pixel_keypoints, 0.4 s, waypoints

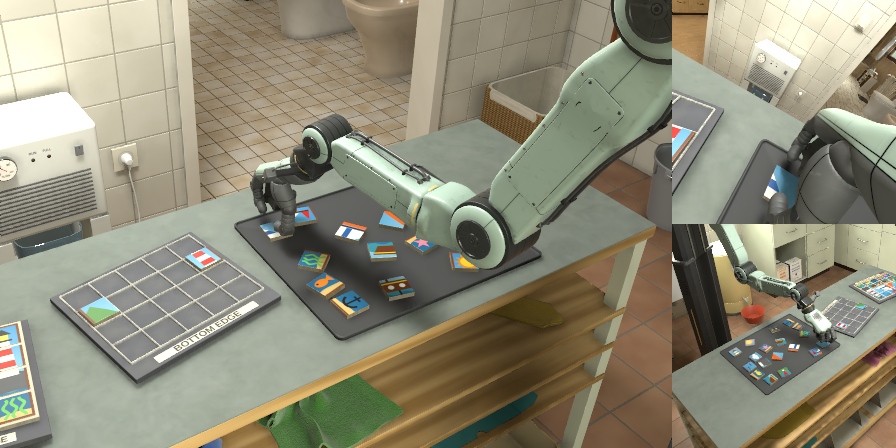R -123 -2 1509, -14 85 51, -51 -50 70, 29, tips 22 23 128, 22 90 130, 8 52 89, -14 48 80. Base. Camera 891, 4 -82 -57

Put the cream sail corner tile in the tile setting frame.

R447425513445518511434496514t500500500i499501501m500500499r500500500 B500500500
